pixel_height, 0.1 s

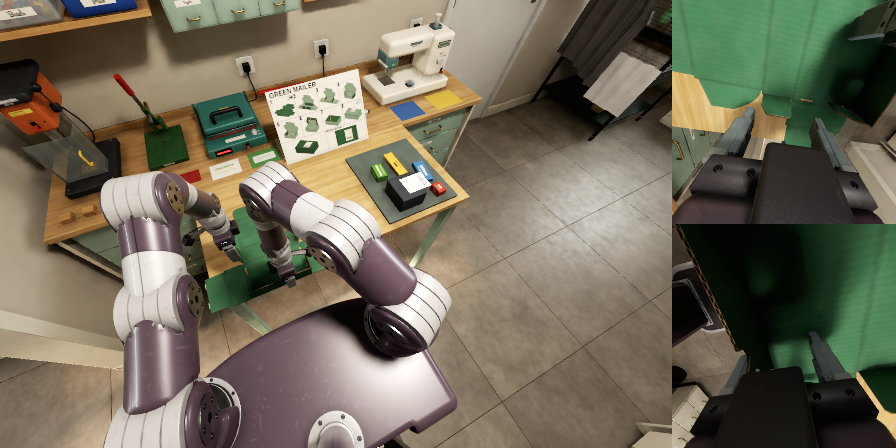R -163 863 344, 1 100 0, -42 0 91, 68. L -338 777 403, 0 100 -1, 42 -1 -91, 79. Base. Camera 878, 0 84 54, 100 0 0

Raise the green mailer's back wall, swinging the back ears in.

R288274007499500499501 L233245088501500500500 B500500500
